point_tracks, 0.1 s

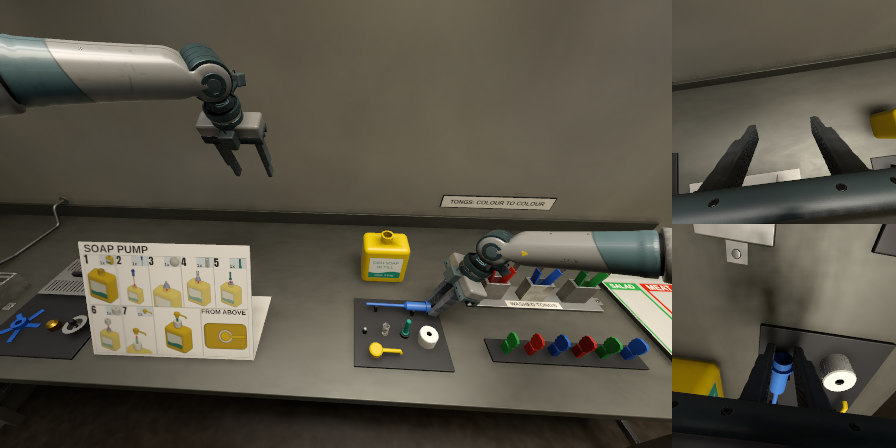R 279 240 728, -34 72 60, -5 62 -78, 26. L -215 -140 658, 2 44 90, 100 3 -4, 75. Base. Camera 681, 0 -78 -63
0: (457.7, 281.7, 0.656)
1: (429.4, 299.0, 0.746)
2: (433.4, 312.9, 0.710)
10: (235.6, 134.8, 0.550)
11: (270.7, 169.8, 0.656)
12: (235.0, 169.0, 0.660)
base: (0.000, 0.000, 0.000)

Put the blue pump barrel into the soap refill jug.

0: (459.7, 276.8, 0.643)
1: (431.2, 296.1, 0.730)
2: (434.8, 307.7, 0.701)
10: (235.7, 134.8, 0.550)
11: (270.7, 169.8, 0.656)
12: (235.1, 169.0, 0.660)
